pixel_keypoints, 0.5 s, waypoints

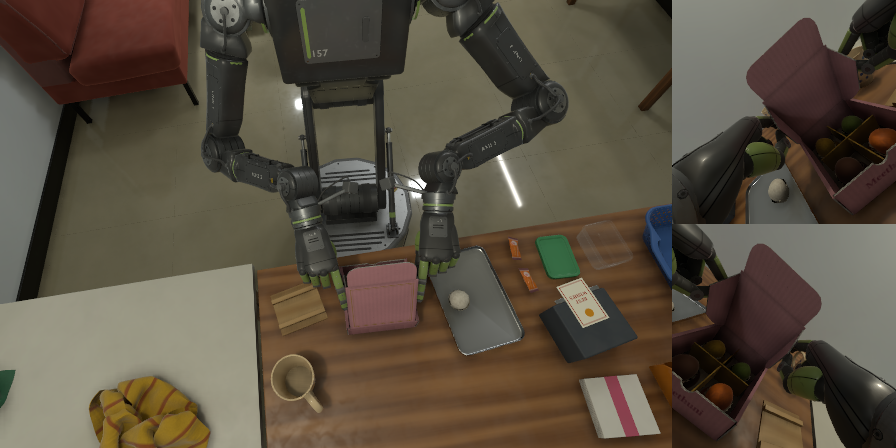R -10 127 802, 14 75 65, 22 61 -76, 0, tips 33 78 95, 28 109 121, 5 40 64, -10 37 59, -22 37 55. L 187 105 801, 4 76 65, 11 -65 75, 0, tips 32 -78 95, 29 -110 121, 5 -40 64, -10 -38 59, -22 -38 54. Base. Camera 876, -6 -45 -89

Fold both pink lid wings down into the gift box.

R487523517495583509497592508t500499500i500500500m500500500r500500500l500500501 L590506517584568508585578507t500500500i500500500m500500500r500500500l500500500
